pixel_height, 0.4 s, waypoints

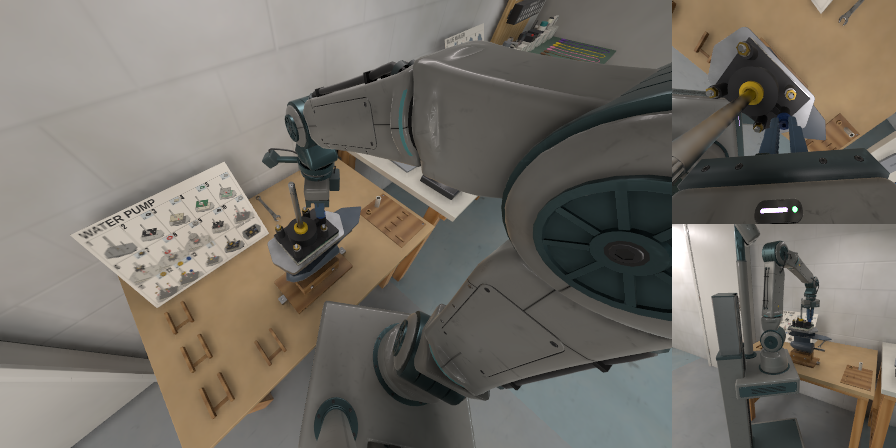R -38 420 340, -1 100 1, -2 -1 100, 13. Base. Head 9 55. Camera 740, 0 82 58, 100 0 0

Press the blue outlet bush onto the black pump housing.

R320211307500500500490 B500500500
